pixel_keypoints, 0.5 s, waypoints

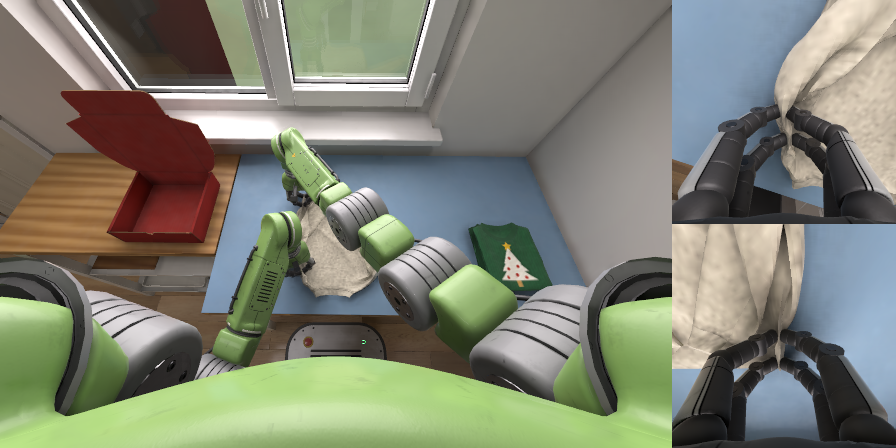R -121 -87 865, 0 47 88, -100 0 0, 0, tips 19 -13 145, 18 2 146, -18 1 145, -18 -14 146. L -119 131 747, 0 46 89, 90 -38 20, 0, tips 18 7 148, 18 -9 148, -18 -1 146, -18 15 145. Base. Head 0 62. Camera 738, 0 -47 -88

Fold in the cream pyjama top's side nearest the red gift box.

R460428492468460493462460493t500528483i500461468m500463469r500543472 L454540490464560490457564491t500466478i500544467m500538469r500459474 B500500500
